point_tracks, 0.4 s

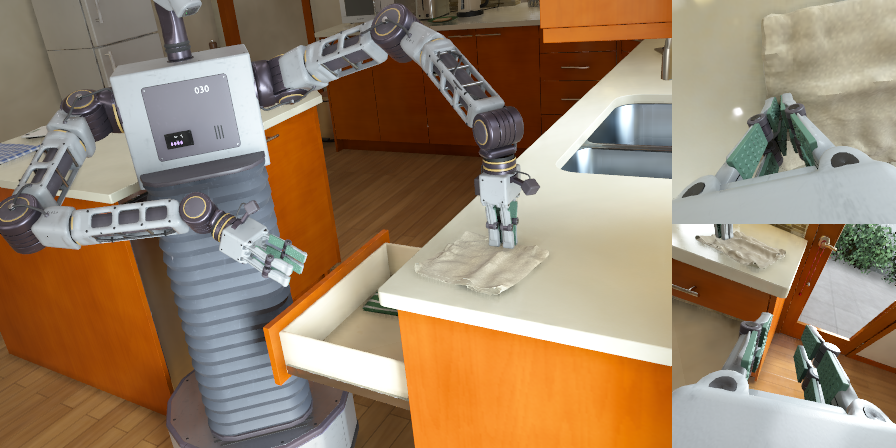R -93 85 1359, 84 47 -27, -48 41 -77, 41. L 340 27 1367, 14 91 39, -56 40 -73, 6. Camera 1546, -14 -91 -39
0: (241.1, 237.1, 1.391)
1: (296.7, 258.4, 1.383)
2: (280.7, 272.3, 1.335)
10: (499.4, 181.5, 1.320)
11: (499.7, 239.1, 1.357)
12: (504.4, 233.9, 1.376)

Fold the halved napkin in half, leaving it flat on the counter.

0: (241.4, 237.1, 1.392)
1: (296.9, 258.3, 1.383)
2: (280.9, 272.2, 1.336)
10: (498.5, 176.1, 1.316)
11: (498.7, 234.7, 1.351)
12: (503.6, 228.5, 1.374)
